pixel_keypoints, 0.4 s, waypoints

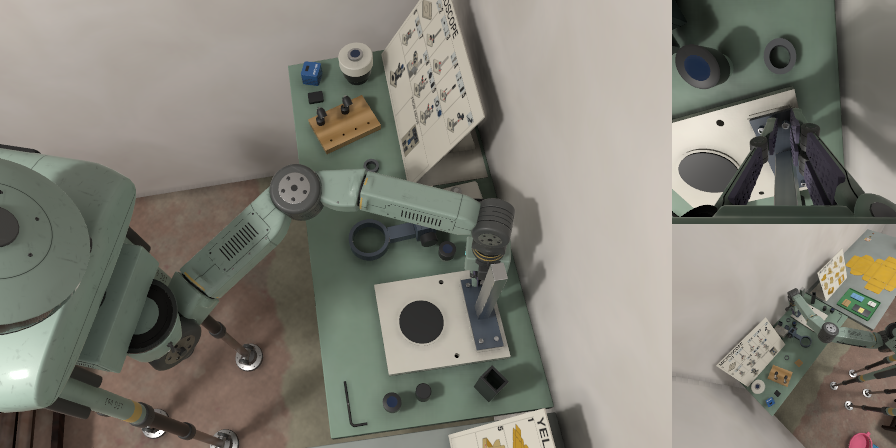R 315 121 1288, 13 50 86, 98 7 -19, 16. Base. Camera 1295, -10 -42 -90

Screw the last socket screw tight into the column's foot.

R649544500637586497652578503 B500500500
